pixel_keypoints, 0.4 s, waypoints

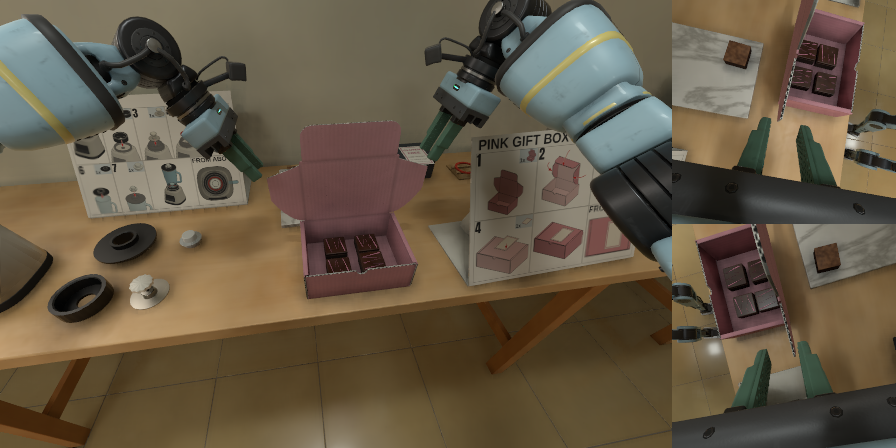R 183 -145 506, -36 71 61, -11 -68 73, 30. L -151 -103 485, 49 58 64, 15 67 -72, 29. Base. Head 0 43. Camera 477, 0 -73 -68

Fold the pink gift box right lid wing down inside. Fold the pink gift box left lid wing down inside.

R606353614576442601569423594 L405385621448463607447442600 B500500500 E499500
